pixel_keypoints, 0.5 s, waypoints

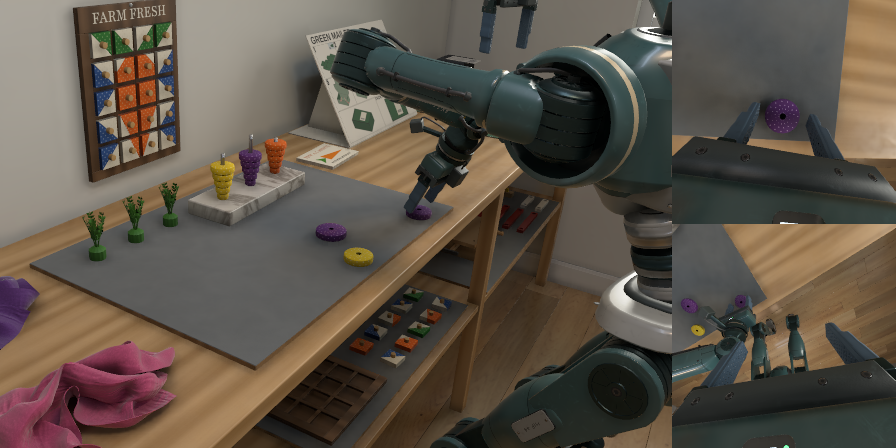R 326 -349 1332, -6 91 42, 74 -24 63, 110. L 170 -47 1373, -38 69 61, 63 -29 72, 66. Base. Camera 1366, 6 -91 -42

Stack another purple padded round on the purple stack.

R677139500 L611409505594466505571484505 B500500500
